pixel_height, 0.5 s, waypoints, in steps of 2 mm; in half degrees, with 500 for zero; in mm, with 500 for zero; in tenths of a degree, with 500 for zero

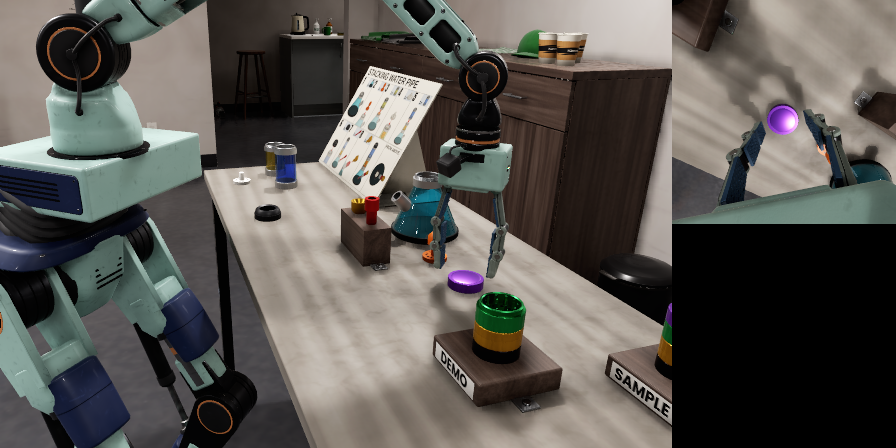R 207 365 820, 0 100 -1, -91 0 42, 70. Base. Camera 1192, 0 35 94, 100 -1 0

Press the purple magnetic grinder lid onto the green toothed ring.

R465269404501500499497 B500500500
